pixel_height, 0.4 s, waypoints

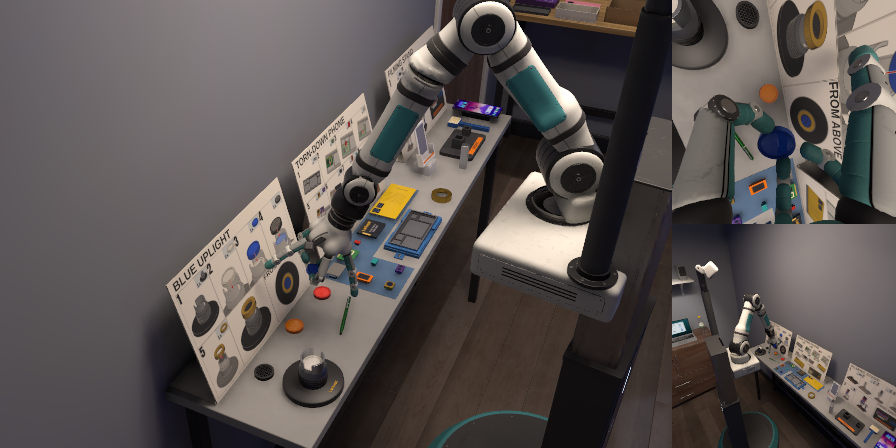R -59 1022 1247, -42 91 1, -3 -2 100, 42, tips 0 -30 132, 101 -33 138, 16 22 132, -18 23 133, -102 -33 138. Base. Camera 1166, 0 58 81, 100 0 0

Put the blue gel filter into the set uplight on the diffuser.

R309332109493521455499t500500500i500500500m500500500r501498499l499500500 B500500500
